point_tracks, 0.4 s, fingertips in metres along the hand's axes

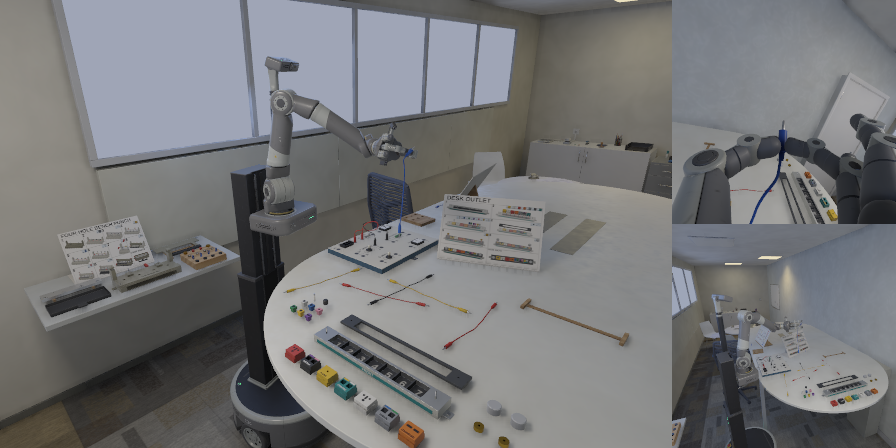R 259 -260 1454, 45 23 -86, -87 -13 -48, 4, tips 0 -16 159, 30 95 176, 0 11 161, -30 95 176. Base. Camera 798, -2 -94 -35
0: (388.4, 148.1, 1.558)
1: (409.7, 151.2, 1.460)
2: (404.5, 149.8, 1.448)
3 thumb: (0.000, -0.016, 0.159)
4 index: (0.030, 0.095, 0.176)
5 middle: (0.000, 0.011, 0.161)
6 ring: (-0.030, 0.095, 0.176)
base: (0.000, 0.000, 0.000)

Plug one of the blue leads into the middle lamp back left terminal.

0: (396.0, 150.0, 1.584)
1: (416.5, 158.6, 1.493)
2: (413.4, 155.7, 1.481)
3 thumb: (0.000, -0.001, 0.149)
4 index: (0.030, 0.094, 0.176)
5 middle: (0.000, -0.013, 0.144)
6 ring: (-0.030, 0.094, 0.176)
base: (0.000, 0.000, 0.001)
